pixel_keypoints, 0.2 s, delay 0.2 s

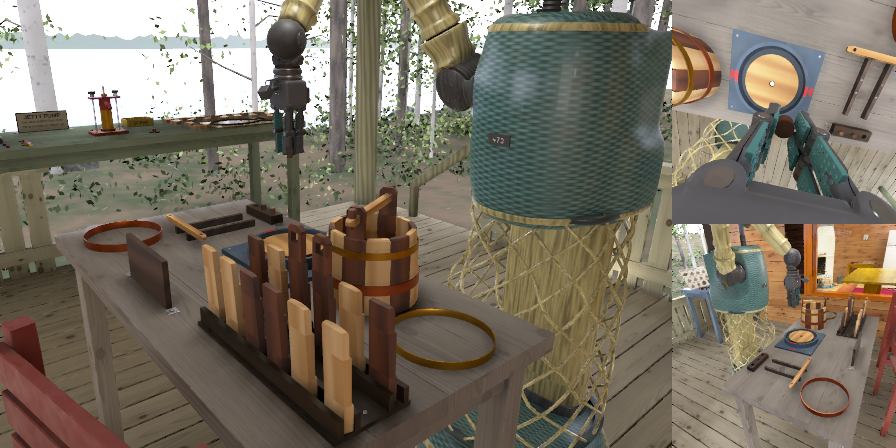R -108 -183 1252, 0 95 33, -57 -27 78, 22. Base. Camera 1271, 1 -95 -32

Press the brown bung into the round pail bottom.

R451302501455382508450380494 B500500537
